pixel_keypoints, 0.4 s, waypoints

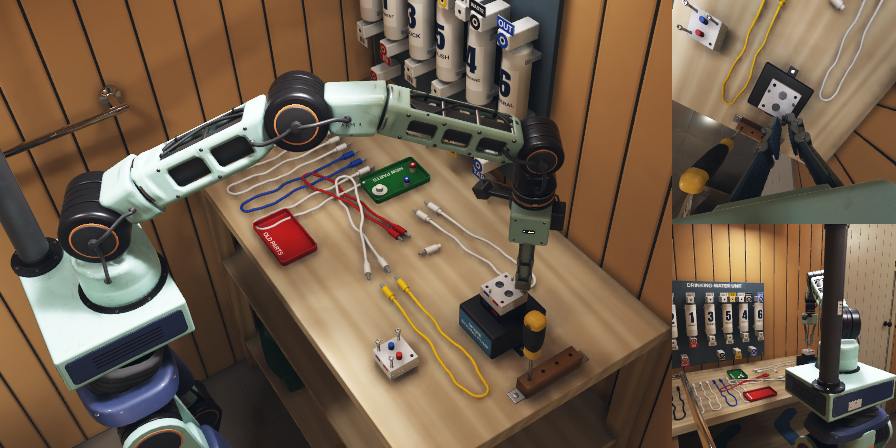R 318 86 1346, 9 71 70, 25 -70 67, 13. Base. Camera 2037, -9 -71 -70

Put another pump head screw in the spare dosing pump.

R691497498685585496686559499 B500500500
